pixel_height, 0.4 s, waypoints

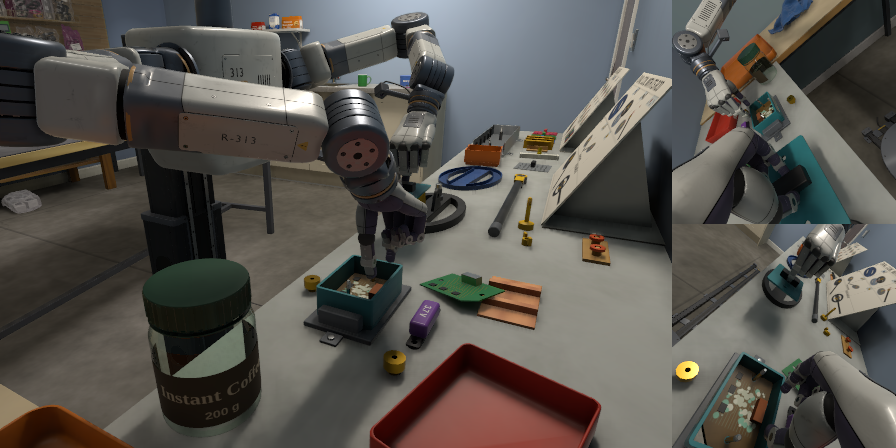R 62 268 556, 0 100 0, 56 0 83, 26, tips 15 18 124, 15 75 126, 6 43 74, -10 40 66, -21 39 60. L 131 230 841, 0 100 0, 47 0 88, 9, tips 15 -30 124, 15 -63 125, 7 -45 62, -11 -43 56, -22 -41 51. Camera 354, 0 35 93, 100 1 0

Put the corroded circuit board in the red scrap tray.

R376287040500488500499t500500500i500500500m500500500l500500500 L401181123500500500491t501489497i502511497m500500500r500501500l500500500
